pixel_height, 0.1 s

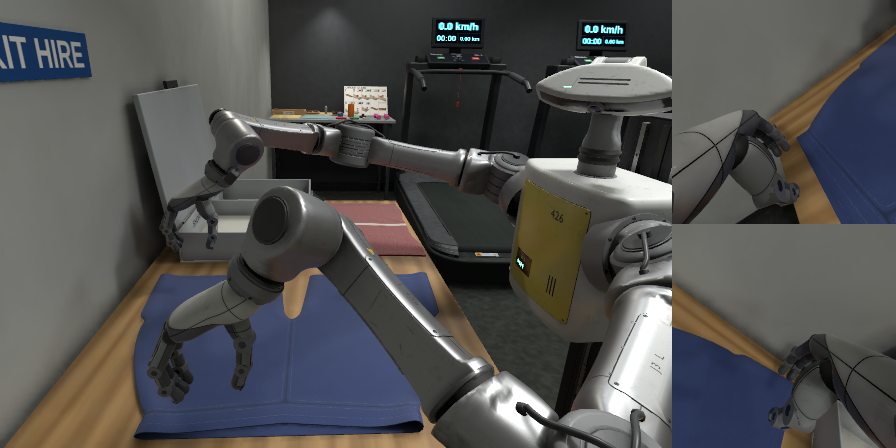R -293 357 845, 0 100 1, -100 0 -5, 50, tips 13 18 134, 25 84 135, 6 84 135, -11 85 131. L -149 368 445, 1 100 0, 100 -1 5, 49, tips 13 -18 134, 25 -83 136, 6 -84 135, -11 -84 131. Base. Camera 479, 1 34 94, 100 -2 0

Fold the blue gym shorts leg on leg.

R182248104500500501501t500500500i500499500m500500500r500500500 L189378097500500501500t500500500i500500500r500500500 B500500500
